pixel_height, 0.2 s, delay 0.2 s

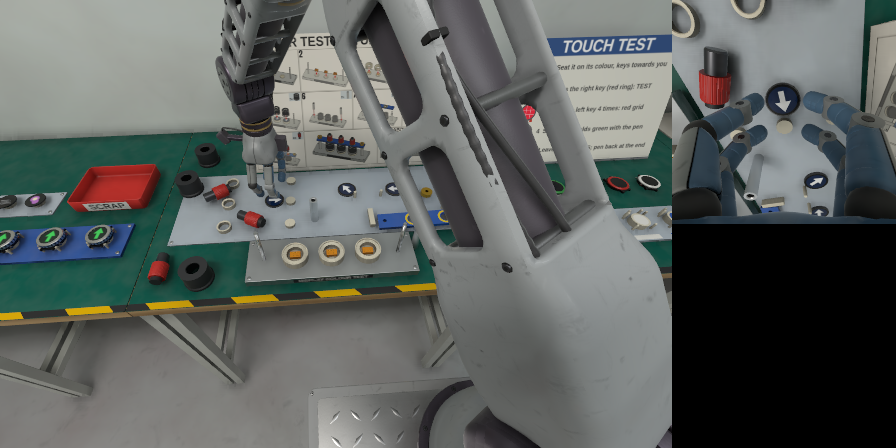R -153 490 520, 0 100 0, 13 0 99, 36, tips 18 -26 147, 18 26 147, -18 26 146, -18 -26 147. Base. Head -4 51. Camera 546, 0 78 63, 100 0 0

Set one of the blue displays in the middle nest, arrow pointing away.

R271187044500500500499t500500500i500500500m500500500r500500500 B500500500
